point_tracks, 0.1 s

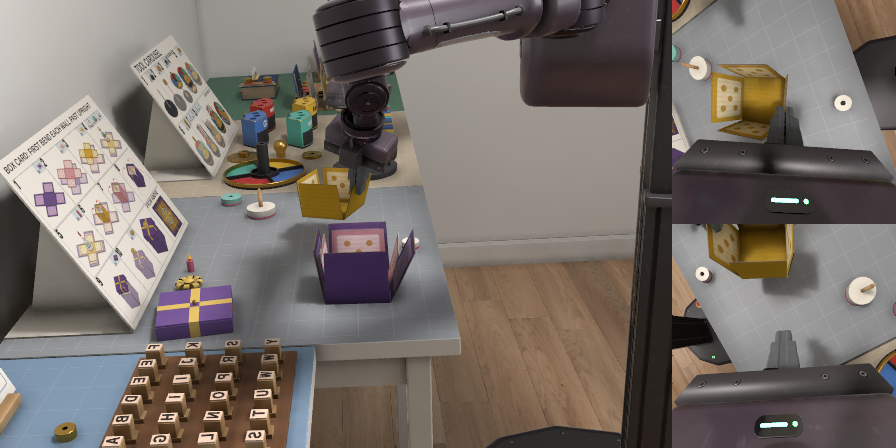R 29 -147 1555, -12 99 0, -91 -11 41, 0. L 37 -66 1387, -3 68 74, 87 38 -31, 0. Base. Camera 568, -6 -93 -37
0: (357.7, 83.0, 1.555)
1: (355.3, 146.0, 1.551)
2: (345.7, 145.3, 1.559)
10: (360.7, 130.8, 1.298)
11: (362.1, 186.6, 1.383)
12: (351.5, 182.2, 1.390)
base: (0.000, 0.000, 0.000)

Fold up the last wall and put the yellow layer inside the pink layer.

0: (357.8, 80.0, 1.558)
1: (355.6, 142.8, 1.555)
2: (346.0, 142.2, 1.563)
10: (370.3, 104.6, 1.288)
11: (372.9, 162.3, 1.373)
12: (362.6, 157.7, 1.381)
